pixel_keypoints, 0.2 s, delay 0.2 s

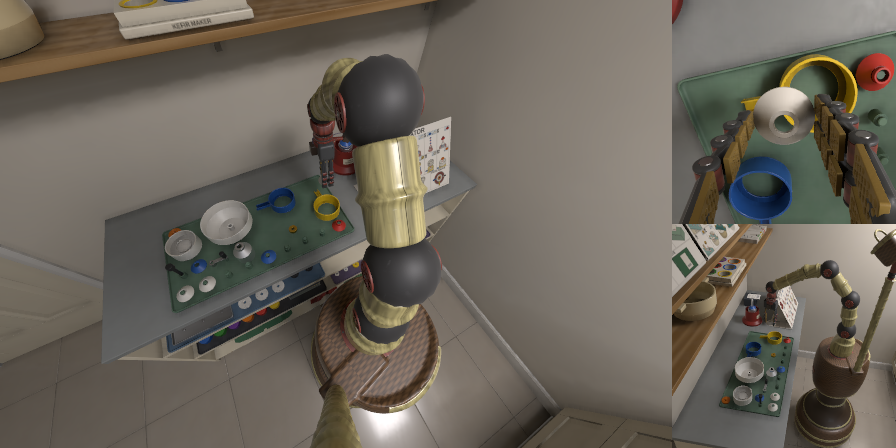R -43 -186 884, -1 53 85, 30 81 -51, 56. Base. Camera 821, 0 -53 -85

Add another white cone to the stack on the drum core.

R496353521494385515499401524
